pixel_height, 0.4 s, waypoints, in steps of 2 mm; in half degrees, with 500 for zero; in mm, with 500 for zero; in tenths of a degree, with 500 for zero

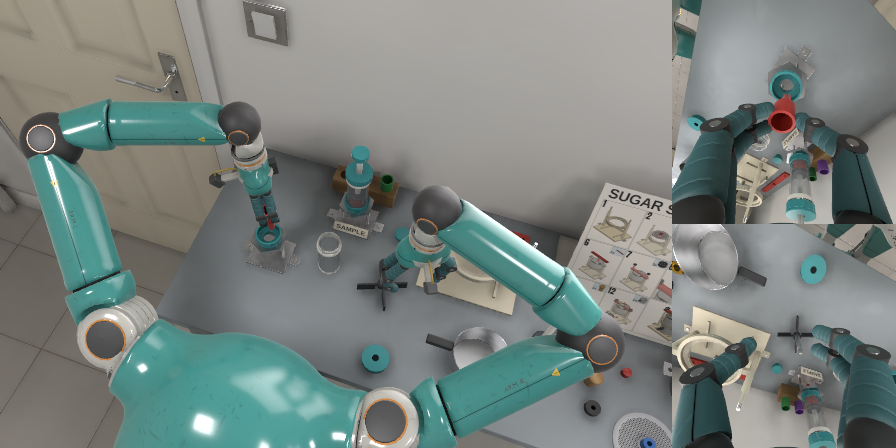R 153 931 449, -1 100 1, -99 -1 -11, 61, tips 0 -40 145, 12 39 146, -12 39 147. L -124 951 611, 11 99 -7, -20 9 98, 21, tips 0 20 145, 12 -19 146, -12 -19 147. Base. Camera 1977, 1 86 52, 100 -1 0

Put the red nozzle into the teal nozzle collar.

R414278523t500500500i500500500m500500500 L262210513499504501486t500490497i500507498m500510497 B500500500
